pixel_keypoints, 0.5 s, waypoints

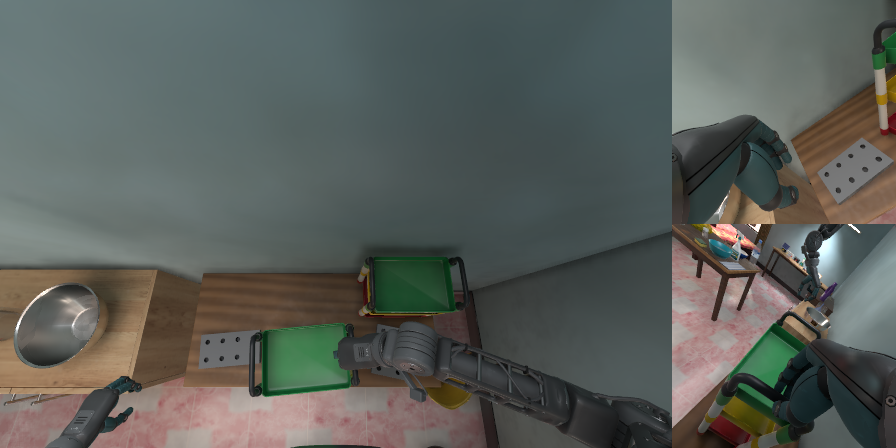R 43 322 675, 0 36 93, -99 10 -4, 9, tips 15 35 124, 23 59 125, 6 59 125, -10 40 64. L -498 428 667, 0 37 93, -1 93 -37, 30, tips 15 -24 124, 24 -70 125, 6 -69 125, -10 -41 66. Base. Head 0 69. Camera 1144, 0 -36 -93

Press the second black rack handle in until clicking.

R520702490520694491513695492t501514495i499494498m499492496r500501496 L254781500292782498298741502t500500500i500500500m500500500r500500500 B500500500 E499500
